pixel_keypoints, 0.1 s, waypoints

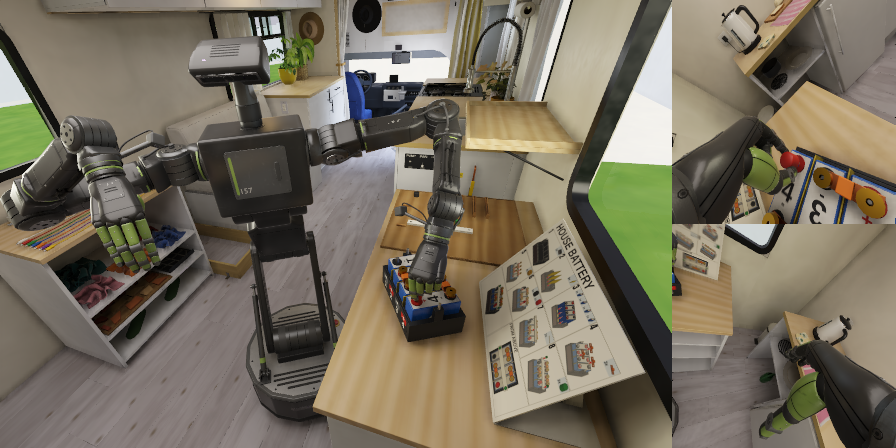R -368 42 595, 6 83 56, 56 44 -71, 96, tips 15 -12 123, 21 106 124, 4 106 125, -13 107 122, -28 104 102. L 205 170 760, 8 82 56, 51 -52 69, 10, tips 16 -29 124, 16 -62 125, 6 -45 63, -10 -43 56, -22 -42 51. Base. Camera 726, -7 -83 -56

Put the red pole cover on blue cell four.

R285449500309510500316554500t500500500 L584547502581597499579606508t502483495i502515495m500500500r500501500l501501501 B500500500
